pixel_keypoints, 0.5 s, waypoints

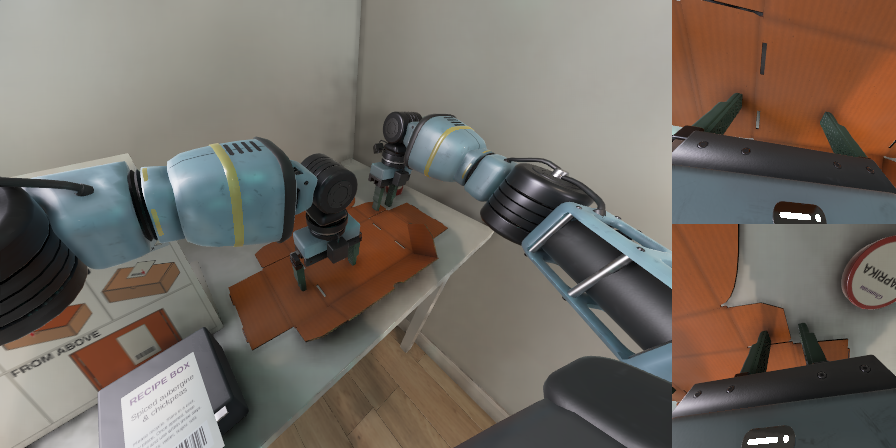R 135 -58 648, -11 80 58, 82 -26 51, 40. L -16 97 466, -1 75 66, 85 -35 41, 110. Base. Head -19 40. Camera 390, 0 -76 -65

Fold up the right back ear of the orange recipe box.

R549411489530475486547467494 L491514522519556518464598517 B500500500
